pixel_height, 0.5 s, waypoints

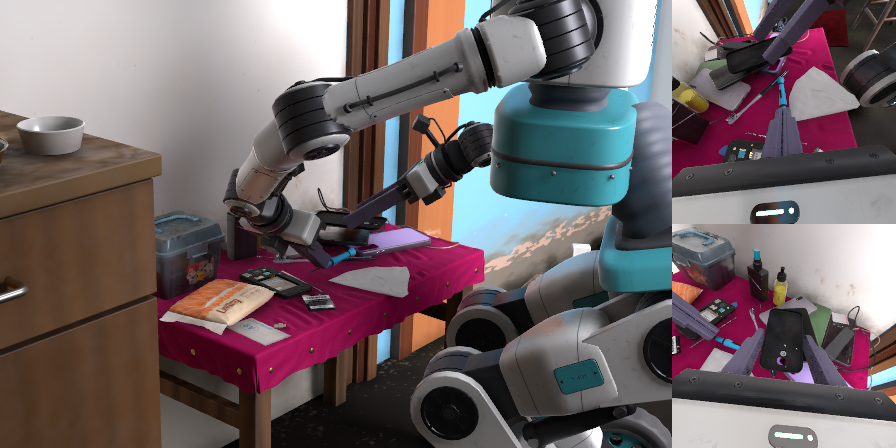R 55 626 1898, -77 58 26, 32 0 95, 68. L -11 665 1770, 43 64 63, 83 0 -56, 0. Base. Camera 706, 1 32 95, 100 -2 0

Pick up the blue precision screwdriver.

R358213079500500500490 L314257047500500500499
